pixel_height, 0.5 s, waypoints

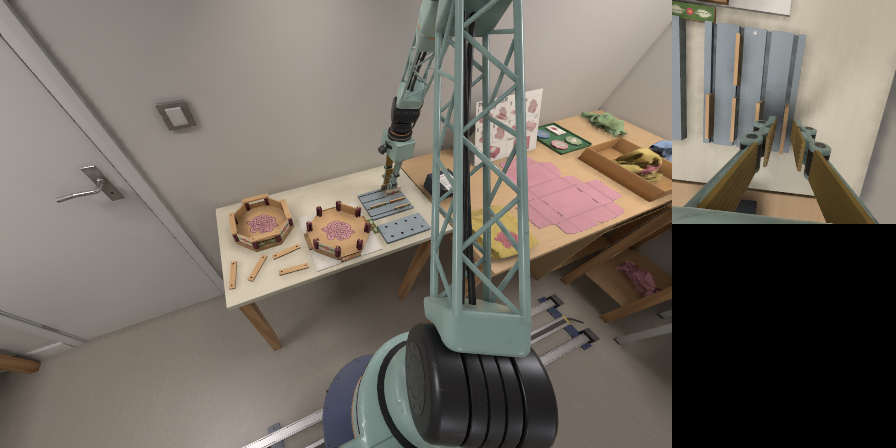R 242 760 853, 0 100 0, -36 0 93, 26. Camera 807, 0 78 63, 100 0 0

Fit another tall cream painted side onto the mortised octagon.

R388182048500500500474
